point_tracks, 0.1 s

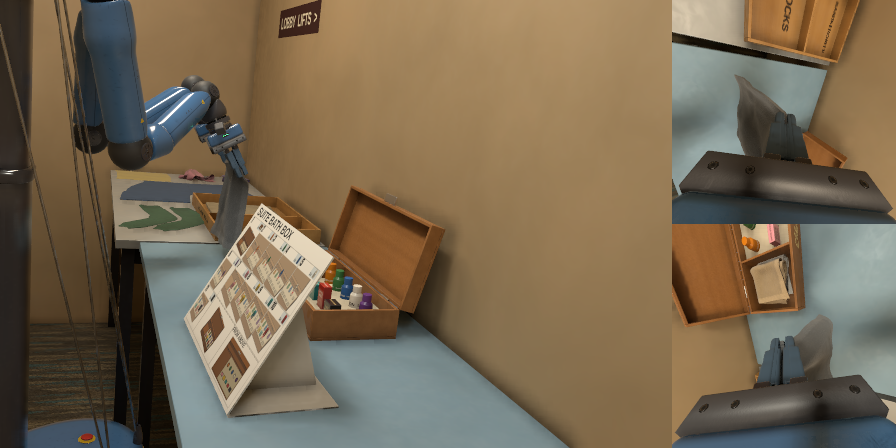R -259 -142 1767, 39 89 23, -86 45 -26, 7. L -331 -198 1950, 36 87 34, 88 -44 20, 3. Base. Camera 1344, 11 -97 -20
0: (221.1, 130.2, 1.739)
1: (244.5, 168.7, 1.770)
2: (235.7, 172.9, 1.763)
10: (208.3, 120.3, 1.910)
11: (228.5, 155.6, 1.953)
12: (221.6, 158.7, 1.948)
base: (0.000, 0.000, 0.000)

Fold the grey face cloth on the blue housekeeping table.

0: (218.5, 134.1, 1.746)
1: (240.5, 173.3, 1.775)
2: (232.4, 176.8, 1.769)
10: (206.7, 123.6, 1.918)
11: (225.6, 159.4, 1.960)
12: (218.5, 162.4, 1.955)
